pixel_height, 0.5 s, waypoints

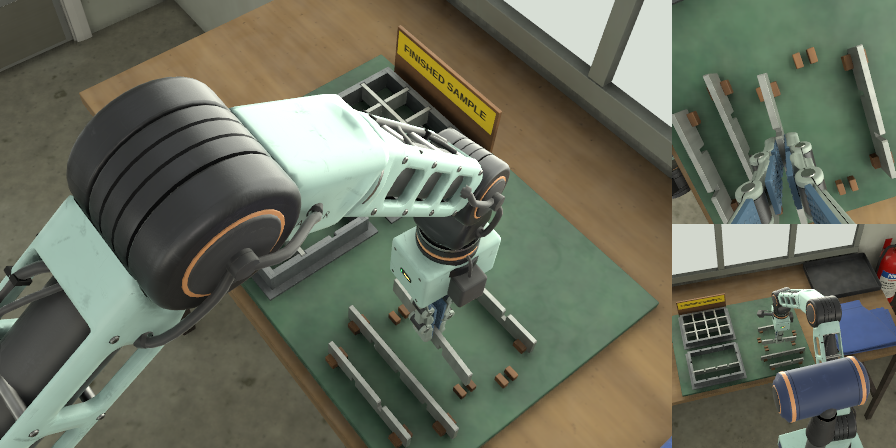R 111 829 434, 0 100 1, 85 -1 53, 5. Base. Camera 905, 0 82 57, 100 0 0

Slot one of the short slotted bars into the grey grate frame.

R391273105501544500495
